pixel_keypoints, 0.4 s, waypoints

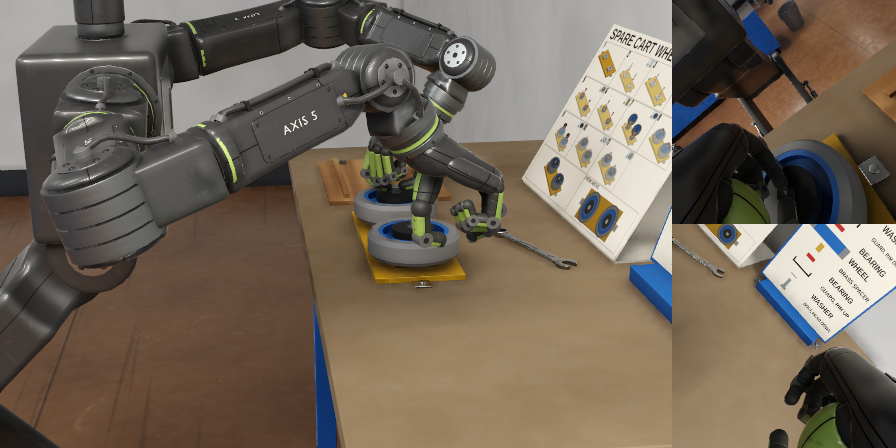R 131 26 1175, 1 95 31, 93 -12 34, 13, tips 18 27 107, 17 67 107, 7 43 74, -10 40 66, -22 39 59. L 88 -44 1637, 2 95 31, 99 -5 9, 2, tips 18 -34 106, 19 -58 108, 7 -43 70, -10 -41 62, -21 -39 56. Base. Camera 508, -2 -95 -31

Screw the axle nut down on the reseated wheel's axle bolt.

R622373500604537500634530501t499500499i500500500m500500500r500500500l500500500 L557337500562454499551454502t500494498i501506498m500500496r500500496l500500498 B500500500
